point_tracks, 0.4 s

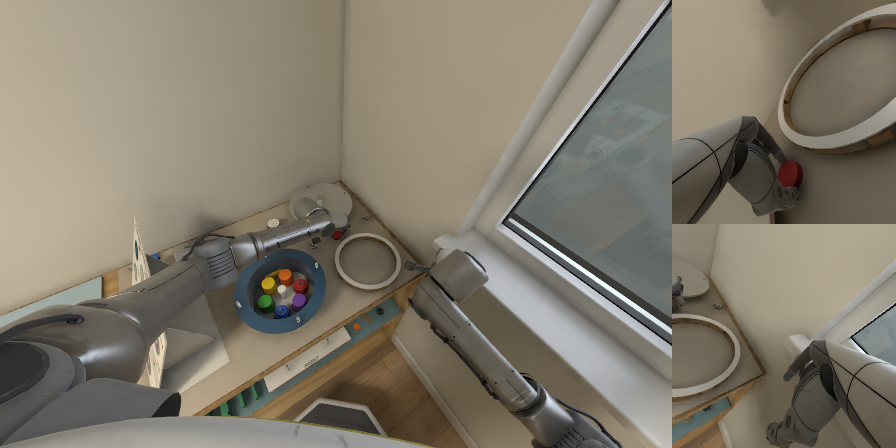R 268 150 683, 0 65 76, 49 -66 57, 42, tips 12 11 134, 16 91 135, 7 47 80, -11 44 71. L 5 38 985, -8 42 91, -96 21 -18, 19, tips 14 -25 134, 16 -74 135, 7 -47 74, -11 -44 66. Base. Camera 1628, 0 -65 -76
0: (447.4, 253.0, 0.592)
1: (429.4, 286.7, 0.666)
2: (435.5, 269.1, 0.701)
3: (0.012, 0.011, 0.134)
4: (0.016, 0.091, 0.135)
5: (0.007, 0.047, 0.080)
6: (-0.011, 0.044, 0.071)
10: (339.1, 219.7, 0.876)
11: (331.4, 233.7, 0.981)
12: (341.0, 231.6, 0.988)
13: (0.014, -0.025, 0.134)
14: (0.016, -0.074, 0.135)
15: (0.007, -0.047, 0.074)
16: (-0.011, -0.044, 0.066)
base: (0.000, 0.000, 0.000)

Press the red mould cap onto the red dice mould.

0: (447.3, 253.0, 0.593)
1: (429.3, 286.6, 0.666)
2: (435.4, 269.0, 0.701)
4: (0.017, 0.091, 0.135)
5: (0.007, 0.047, 0.081)
6: (-0.011, 0.044, 0.070)
10: (334.9, 215.9, 0.827)
11: (329.9, 230.3, 0.935)
12: (336.2, 229.4, 0.938)
13: (0.015, -0.043, 0.129)
14: (0.019, -0.055, 0.130)
15: (0.007, -0.047, 0.069)
16: (-0.011, -0.045, 0.061)
